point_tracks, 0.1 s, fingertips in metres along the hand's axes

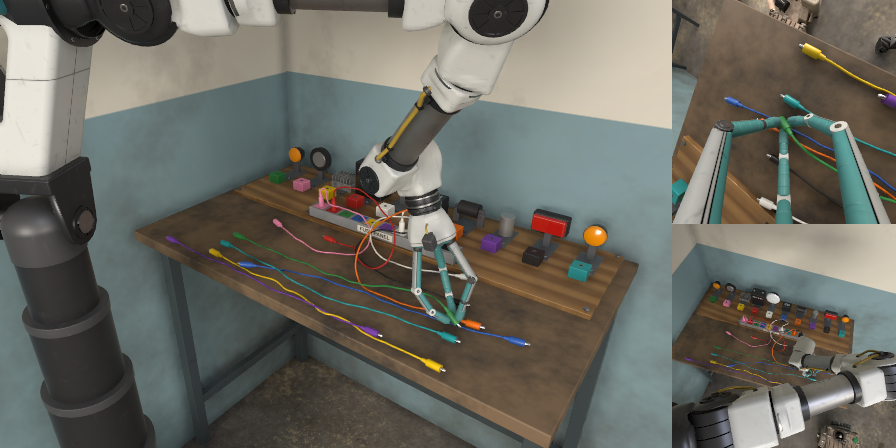R 212 165 945, 28 93 23, -73 5 68, 9, tips 0 -11 198, 10 6 199, -9 5 199. Base. Camera 608, -1 -89 -46
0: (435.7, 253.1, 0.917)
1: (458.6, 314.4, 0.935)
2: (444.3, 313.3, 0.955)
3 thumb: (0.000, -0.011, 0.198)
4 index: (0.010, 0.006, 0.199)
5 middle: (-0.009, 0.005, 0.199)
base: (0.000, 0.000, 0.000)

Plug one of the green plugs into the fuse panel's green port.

0: (435.5, 239.7, 0.907)
1: (456.3, 301.7, 0.927)
2: (446.5, 301.2, 0.940)
3 thumb: (0.000, -0.003, 0.195)
4 index: (-0.004, -0.002, 0.193)
5 middle: (0.004, -0.002, 0.194)
